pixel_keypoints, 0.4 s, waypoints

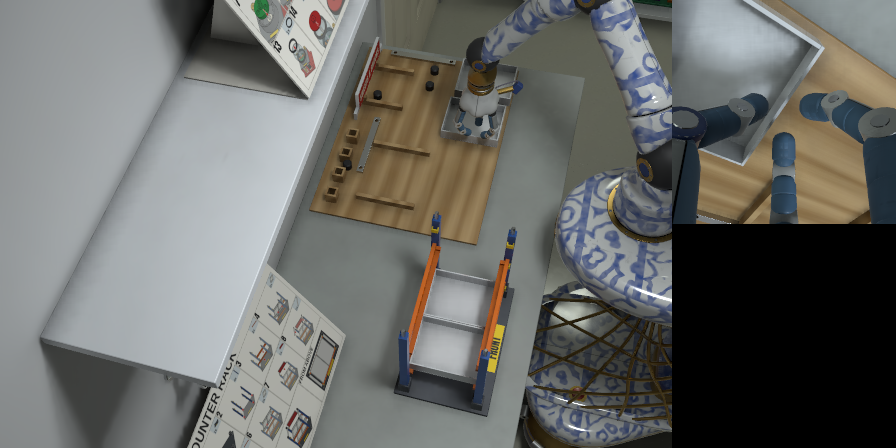R 336 -228 2046, 8 54 84, -28 82 -50, 26, tips 0 -21 147, 18 11 147, -18 10 147. Base. Camera 1684, -8 -54 -84

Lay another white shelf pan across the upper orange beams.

R634317511633356510630374511i501500501m500500500 B500500500
